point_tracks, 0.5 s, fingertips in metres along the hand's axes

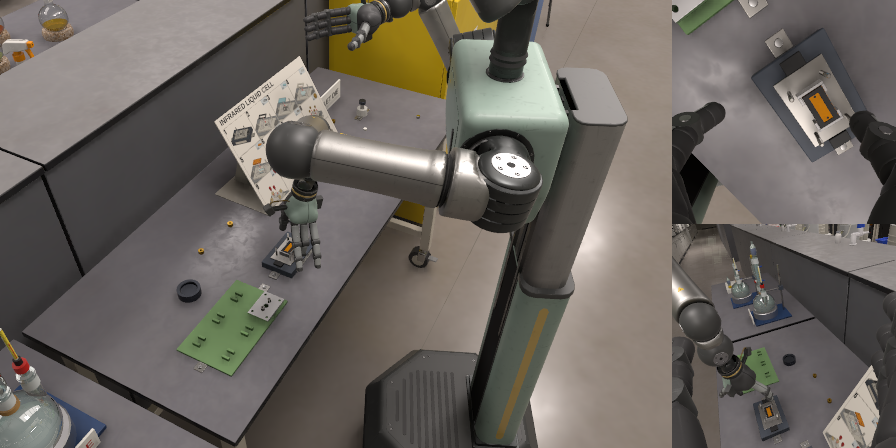R -11 -447 1454, -72 51 -46, -69 -45 57, 126, tips 0 -75 145, 23 74 147, 0 74 147, -23 74 147. L -109 40 1503, -23 75 62, -42 -65 63, 89, tips 0 57 145, 23 -100 131, 0 -50 146, -23 -102 129. Base. Camera 1146, 0 -74 -67
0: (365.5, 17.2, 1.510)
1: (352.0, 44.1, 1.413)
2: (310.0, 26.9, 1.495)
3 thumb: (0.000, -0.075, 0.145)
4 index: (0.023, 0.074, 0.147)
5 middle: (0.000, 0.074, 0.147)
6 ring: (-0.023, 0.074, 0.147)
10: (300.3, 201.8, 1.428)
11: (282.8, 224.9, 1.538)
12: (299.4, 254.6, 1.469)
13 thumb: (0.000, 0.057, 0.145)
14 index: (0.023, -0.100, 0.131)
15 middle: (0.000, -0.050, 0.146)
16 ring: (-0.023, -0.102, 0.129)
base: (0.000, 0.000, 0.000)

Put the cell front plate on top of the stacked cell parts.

0: (365.6, 17.2, 1.510)
1: (352.0, 44.1, 1.413)
2: (310.0, 26.8, 1.496)
10: (288.0, 215.4, 1.396)
11: (272.9, 241.9, 1.497)
12: (292.4, 264.7, 1.448)
13 thumb: (0.000, 0.047, 0.145)
14 index: (0.023, -0.103, 0.128)
15 middle: (0.000, -0.041, 0.147)
16 ring: (-0.023, -0.101, 0.130)
